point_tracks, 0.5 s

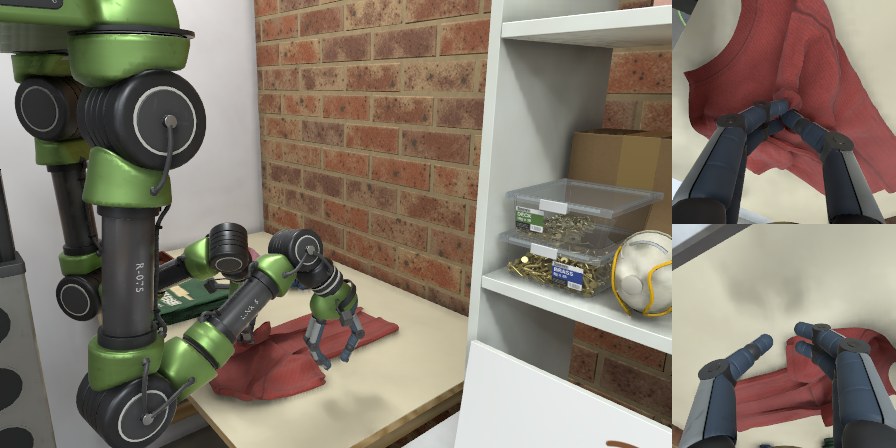R -3 252 951, 1 96 27, -93 11 -36, 23, tips 0 -21 145, 12 20 147, -12 19 146. L -191 242 1075, 0 96 27, 18 -27 95, 0, tips 0 6 145, 12 -4 145, -12 -6 145. Base. Camera 587, 0 -96 -27
0: (333.0, 297.3, 0.919)
1: (344.1, 353.1, 0.959)
2: (323.0, 357.8, 0.943)
3: (0.000, -0.021, 0.145)
4: (0.012, 0.020, 0.147)
5: (-0.012, 0.019, 0.146)
10: (243.5, 283.5, 1.042)
11: (247.8, 333.1, 1.084)
12: (244.5, 337.6, 1.065)
13: (0.000, 0.006, 0.145)
14: (0.012, -0.004, 0.145)
15: (-0.012, -0.006, 0.145)
base: (0.000, 0.000, 0.000)

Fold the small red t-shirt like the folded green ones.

0: (332.9, 297.3, 0.919)
1: (344.1, 353.1, 0.959)
2: (322.9, 357.8, 0.943)
3: (0.000, -0.021, 0.146)
5: (-0.012, 0.020, 0.146)
10: (249.7, 300.4, 1.030)
11: (254.1, 349.9, 1.072)
12: (251.1, 354.7, 1.053)
13: (0.000, -0.024, 0.125)
14: (0.012, 0.018, 0.133)
15: (-0.012, 0.017, 0.133)
